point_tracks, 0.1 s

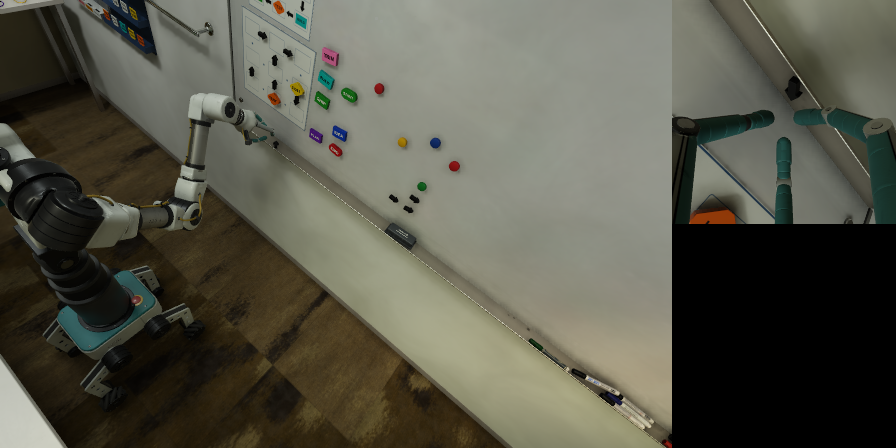R -268 -356 1314, 31 1 95, -92 -24 30, 23, tips 0 -18 200, 16 9 199, -16 9 199. Base. Camera 1819, 19 -58 -79
0: (249.9, 123.4, 1.199)
1: (271.4, 133.3, 1.307)
2: (262.0, 131.6, 1.320)
3: (0.000, -0.018, 0.200)
4: (0.016, 0.009, 0.199)
5: (-0.016, 0.009, 0.199)
base: (0.000, 0.000, 0.000)

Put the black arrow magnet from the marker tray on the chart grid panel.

0: (249.2, 124.9, 1.197)
1: (270.1, 137.1, 1.305)
2: (262.6, 130.5, 1.316)
4: (0.016, 0.009, 0.200)
5: (-0.016, 0.009, 0.200)
